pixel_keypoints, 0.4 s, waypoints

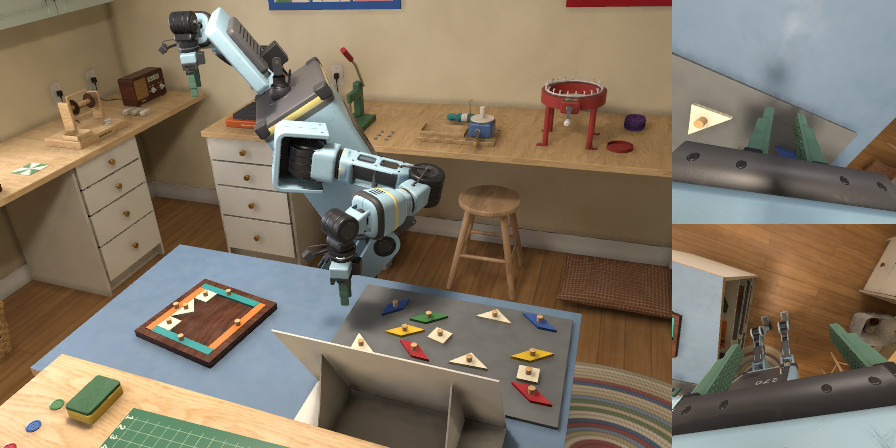R -461 -448 1983, 8 87 48, -11 -47 87, 110. L 26 186 1538, 8 87 48, 20 -49 85, 26. Base. Camera 971, -8 -87 -48

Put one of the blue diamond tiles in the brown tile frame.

R353241500 L554541507557592507553607507
